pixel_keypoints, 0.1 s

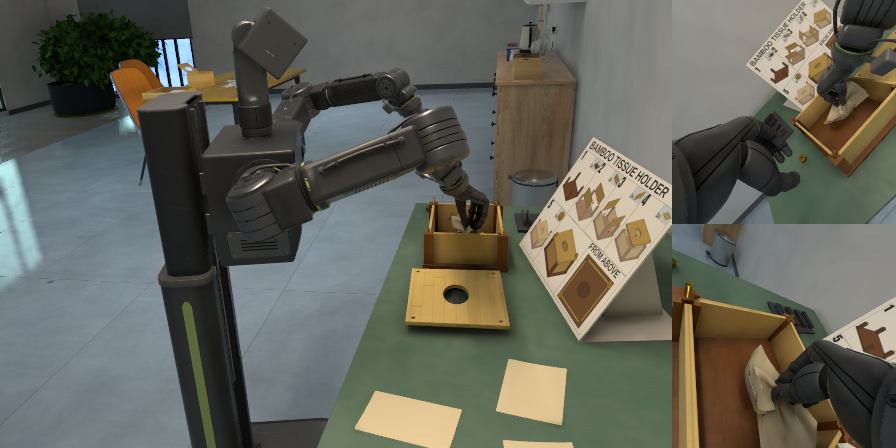R 312 2 1338, 6 93 37, 89 -21 39, 0, tips 13 34 106, 16 44 106, 4 41 106, -11 38 102, -24 40 92. L 241 -179 1460, 6 93 36, -93 -8 36, 20, tips 12 -23 104, 18 -55 106, 3 -56 106, -11 -56 102, -23 -58 92. Base. Camera 592, -6 -93 -37

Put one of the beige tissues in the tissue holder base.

R631454512626526512633524511t502524489i501484494m500494497r500500500l500501500 L592325500t500500501i500500500m500500500l500500500 B500500500
